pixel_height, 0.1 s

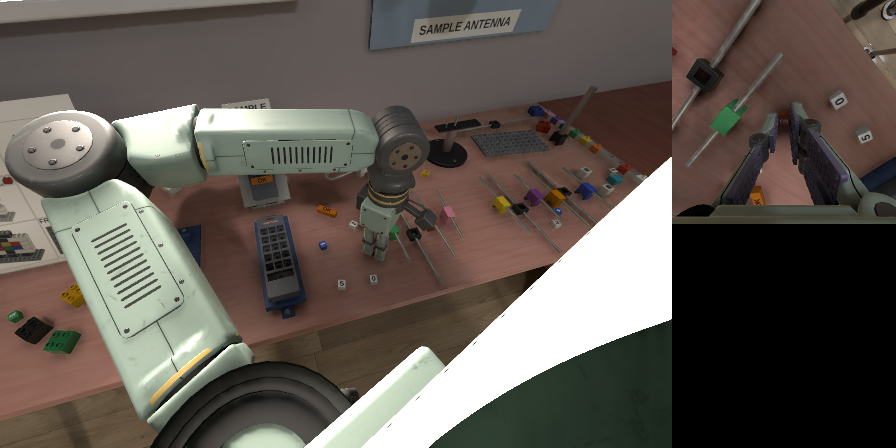R 82 469 322, 0 100 0, -52 0 -86, 13. Base. Camera 495, 0 78 63, 100 0 0

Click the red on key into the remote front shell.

R376244030500500500495 B500500500
